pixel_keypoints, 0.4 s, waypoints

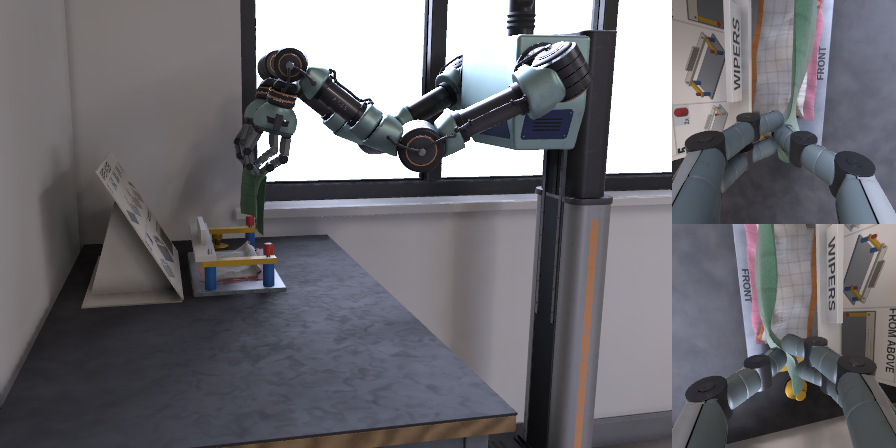R -194 -146 1668, -20 98 -4, -94 -21 -26, 1, tips 0 -7 145, 12 6 147, -12 18 144. L -157 -113 1504, -28 91 30, 94 21 26, 0, tips 0 1 143, 12 -8 146, -12 -13 145. Base. Camera 426, 1 -98 -19

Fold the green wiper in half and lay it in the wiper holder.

R428334500421408500414405501t500510495i500489495m500501500 L440340500t500494497i500509496m500502499
